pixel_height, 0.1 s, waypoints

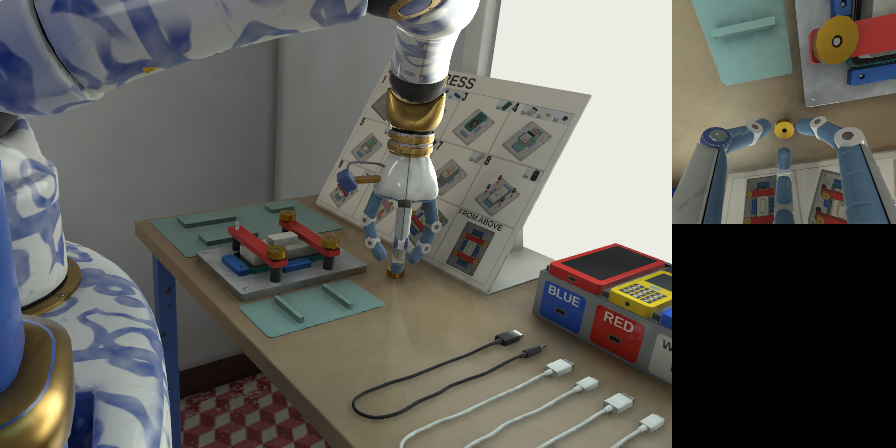R 107 328 769, -1 100 0, 10 0 100, 35, tips 0 -25 147, 22 12 146, -22 13 146. Base. Camera 359, 2 35 94, 100 -6 0

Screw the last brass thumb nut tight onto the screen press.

R396262020500500500499i500500500m500500500 B500500500
